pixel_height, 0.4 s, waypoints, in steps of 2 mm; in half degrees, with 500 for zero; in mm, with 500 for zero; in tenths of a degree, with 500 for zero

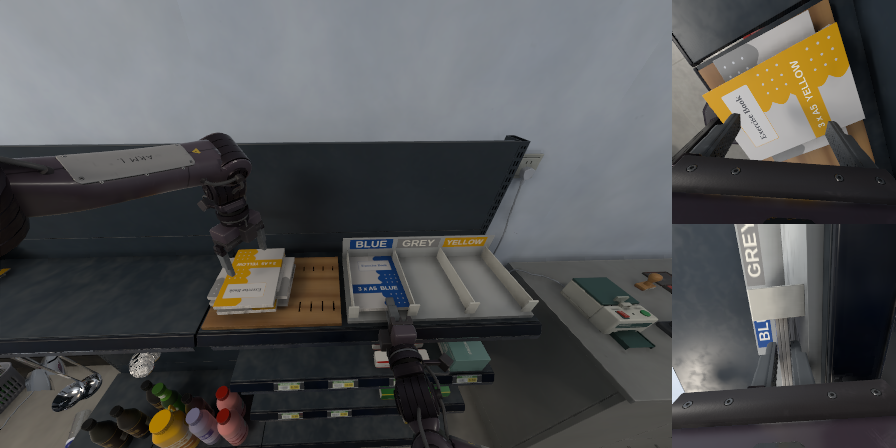R 142 519 360, -4 7 100, 0 100 -7, 15. L -234 415 432, 0 100 0, 48 0 88, 100. Base. Camera 1594, 0 58 82, 100 0 0

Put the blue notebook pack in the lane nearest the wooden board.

R391313538500500500501 L248264579500467500500 B500500500
